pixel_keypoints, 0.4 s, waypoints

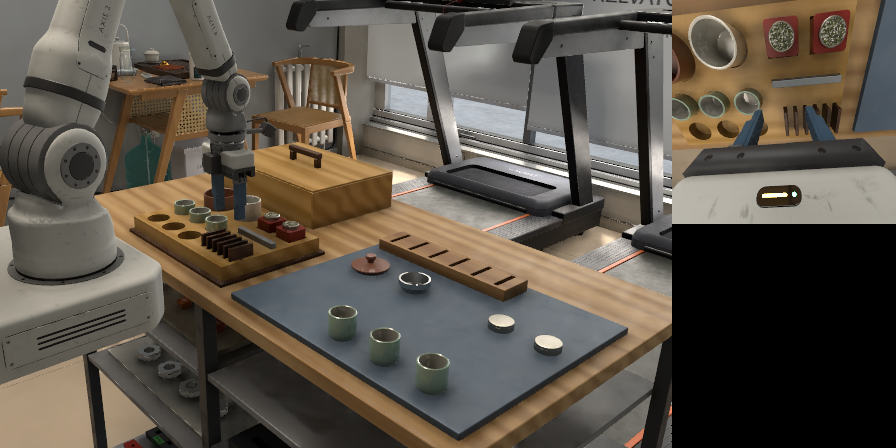R -204 -30 1361, -3 93 36, 66 28 -70, 60. Base. Camera 554, 2 -94 -35

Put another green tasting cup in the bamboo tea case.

R428412410416501414443521411 B500500500
